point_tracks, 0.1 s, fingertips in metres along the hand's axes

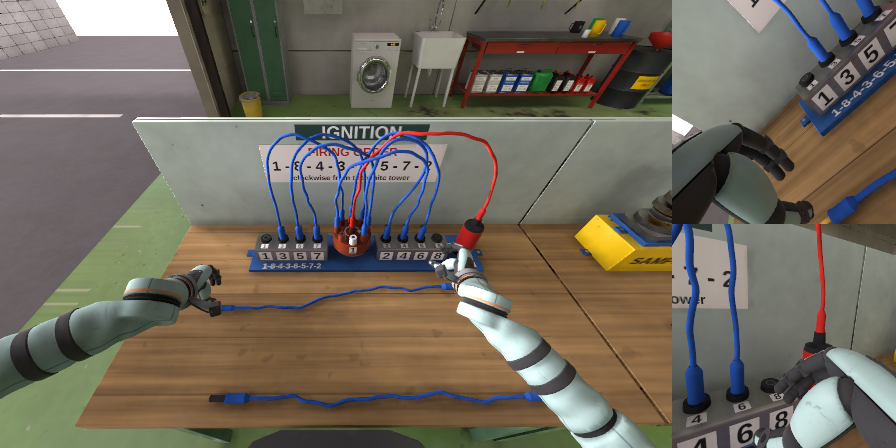R 264 82 637, -37 1 93, 72 -63 30, 36, tips 12 15 104, 18 64 105, 4 64 105. L -285 157 580, -2 63 78, 13 77 -62, 32, tips 13 -17 104, 18 -62 105, 4 -62 105. Base. Head 0 38. Camera 611, 0 -71 -70
0: (480.5, 260.9, 0.526)
1: (431.1, 262.1, 0.629)
2: (444.1, 247.6, 0.646)
3 thumb: (0.012, 0.015, 0.104)
4 index: (0.018, 0.064, 0.105)
5 middle: (0.004, 0.064, 0.105)
10: (190.9, 264.2, 0.487)
11: (211.1, 300.7, 0.564)
12: (215.2, 279.8, 0.596)
13 thumb: (0.013, -0.017, 0.104)
14 index: (0.018, -0.062, 0.105)
15 middle: (0.004, -0.062, 0.105)
base: (0.000, 0.000, 0.000)
head: (0.001, 0.672)

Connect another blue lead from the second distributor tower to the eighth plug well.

0: (483.5, 254.9, 0.526)
1: (437.1, 266.2, 0.627)
2: (447.2, 249.5, 0.647)
10: (195.6, 263.6, 0.492)
11: (212.7, 300.7, 0.567)
12: (217.2, 280.0, 0.600)
14 index: (0.018, -0.062, 0.106)
15 middle: (0.004, -0.063, 0.105)
